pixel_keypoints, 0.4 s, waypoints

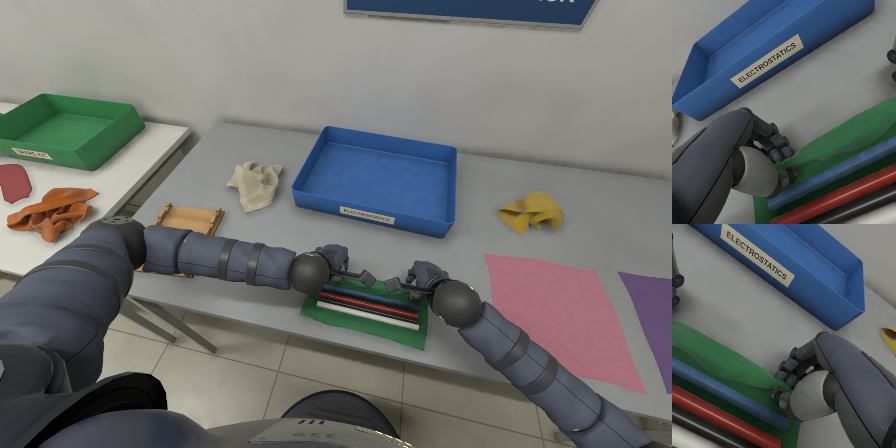R 181 162 663, -12 59 80, 21 -77 60, 7, tips 16 37 123, 21 58 124, 4 59 124, -12 58 122, -27 57 109. L 12 131 688, 12 63 77, -22 77 -60, 11, tips 15 -35 124, 21 -60 125, 4 -62 125, -13 -60 123, -28 -59 109. Base. Head 10 52. Camera 641, 0 -61 -79

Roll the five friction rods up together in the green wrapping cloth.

R592557508572598511573587504t500503499i500500500m500499500r500497500l500500500 L499531507504576512505565503t501494498i500503499m500502500r500504499l500500500 B500500500 E500500
